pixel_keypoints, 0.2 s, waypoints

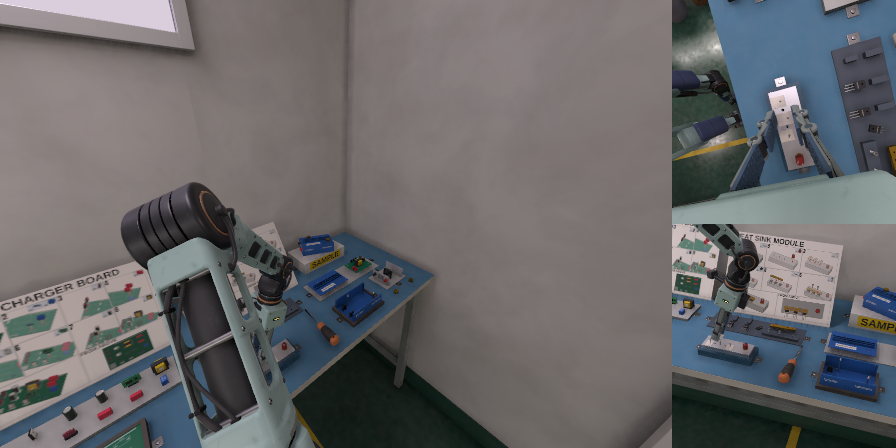R -222 373 700, -24 95 22, -66 -33 67, 27. Base. Camera 1569, 0 -91 -42

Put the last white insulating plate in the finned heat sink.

R432644504425702512422694487 B500500500
